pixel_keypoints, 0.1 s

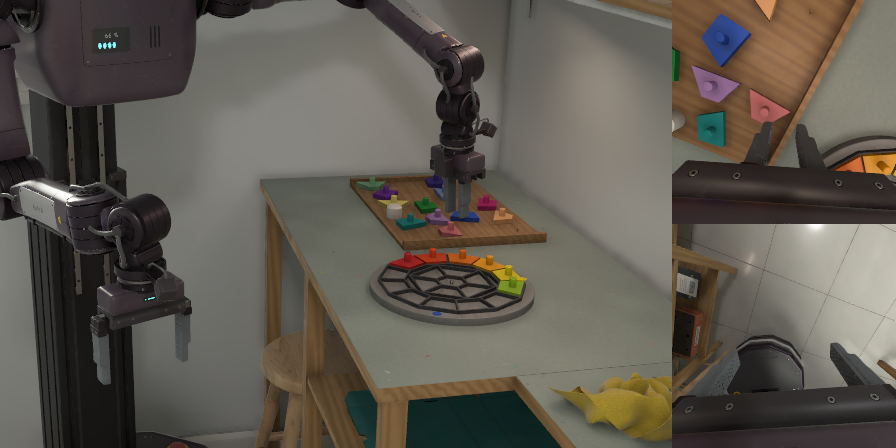R -270 194 1408, -3 94 33, -79 18 -59, 110. L 237 -30 1967, 4 93 37, 57 29 -77, 28. Base. Camera 1465, 3 -94 -33

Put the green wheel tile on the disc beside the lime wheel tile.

R306587500349687500266723500 L611377528617468527602458526
